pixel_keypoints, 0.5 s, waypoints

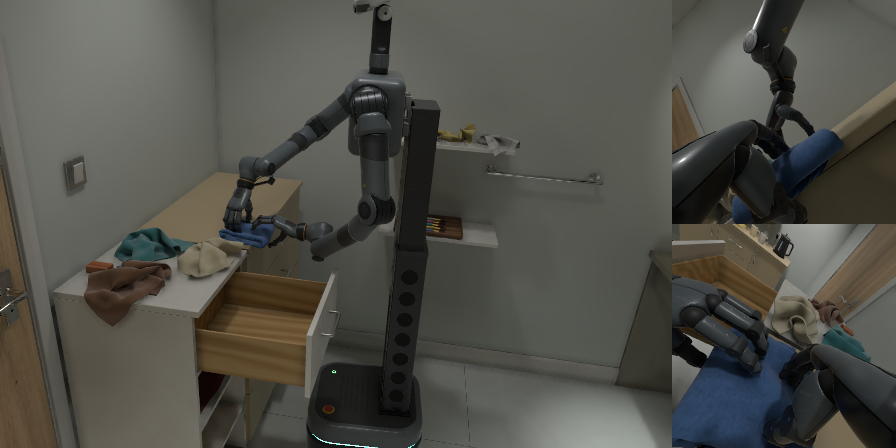R -343 5 1937, -1 90 44, -41 39 -82, 58, tips 17 10 123, 27 83 124, 6 84 124, -16 84 121. L -260 39 1908, -81 48 35, 57 79 22, 73, tips 17 -2 123, 28 -91 125, 6 -91 124, -17 -92 121. Base. Camera 1735, 5 -92 -38

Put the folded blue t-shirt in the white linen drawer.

R404456500411496498401506502t500501500i500500499m500500500r500500500 L451489500432527499419500501t500493500i500503499m500505500r500504500 B500500500
